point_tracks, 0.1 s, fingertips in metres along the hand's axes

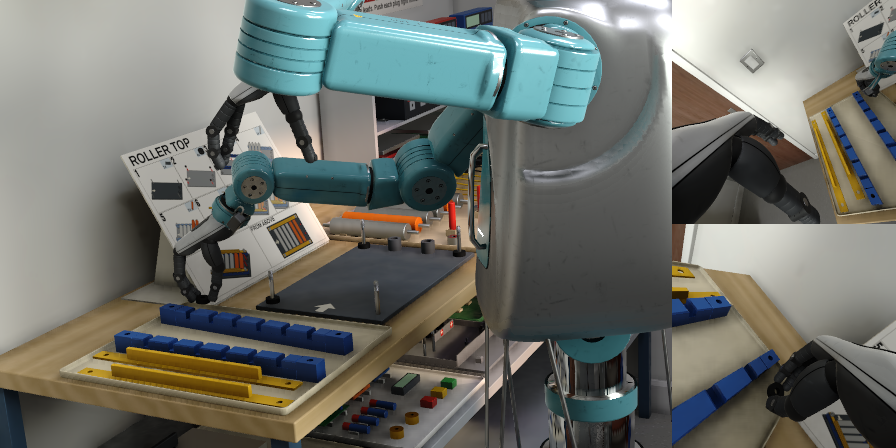R -223 115 1861, 7 96 26, -95 -1 30, 19, tips 15 28 125, 21 63 125, 4 61 125. L -92 -89 1457, 8 96 26, 98 -3 -17, 96, tips 15 12 123, 21 -106 124, 4 -106 125. Base. Camera 623, -8 -96 -26
0: (193.1, 222.9, 1.829)
1: (211.5, 292.8, 1.855)
2: (190.0, 292.1, 1.866)
3 thumb: (0.015, 0.028, 0.125)
4 index: (0.021, 0.063, 0.125)
5 middle: (0.004, 0.061, 0.125)
10: (255.7, 62.7, 1.426)
11: (308.1, 153.1, 1.447)
12: (221.3, 156.7, 1.467)
13 thumb: (0.015, 0.012, 0.123)
14 index: (0.021, -0.106, 0.124)
15 middle: (0.004, -0.106, 0.125)
base: (0.000, 0.000, 0.000)

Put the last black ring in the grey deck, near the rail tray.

0: (198.9, 197.0, 1.814)
1: (216.6, 267.2, 1.843)
2: (196.2, 267.9, 1.848)
3 thumb: (0.016, 0.031, 0.124)
4 index: (0.021, 0.061, 0.125)
10: (255.9, 62.6, 1.426)
11: (308.2, 153.0, 1.447)
12: (221.4, 156.7, 1.467)
